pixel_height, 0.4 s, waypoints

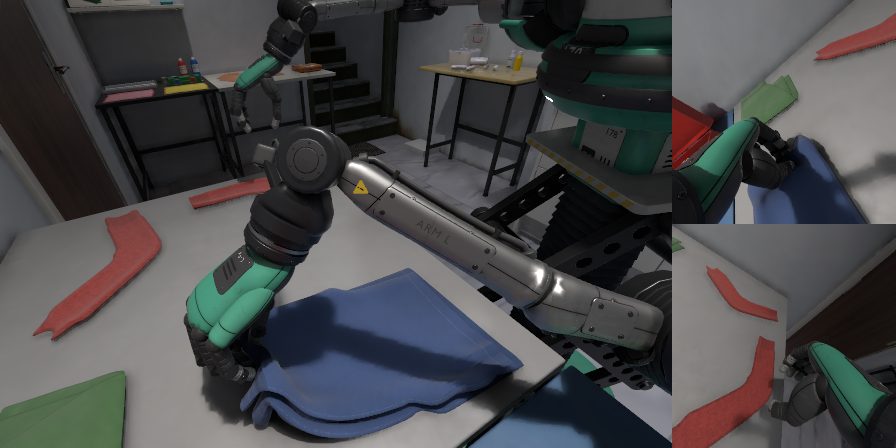R -173 188 668, 0 100 0, -98 0 -19, 44, tips 15 17 124, 21 76 125, 4 77 125, -12 77 122, -28 78 109. L -113 296 203, 3 100 1, 88 -3 47, 3, tips 17 -40 123, 21 -58 126, 4 -57 124, -13 -52 122, -28 -53 109. Base. Camera 487, -3 57 82, 100 5 0

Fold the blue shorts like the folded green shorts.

R260123299500500500501t500500500i500500500m500500500r500500500l500500500 L259310232502500494497t503472486i499519492m500507497r500500500l500500500
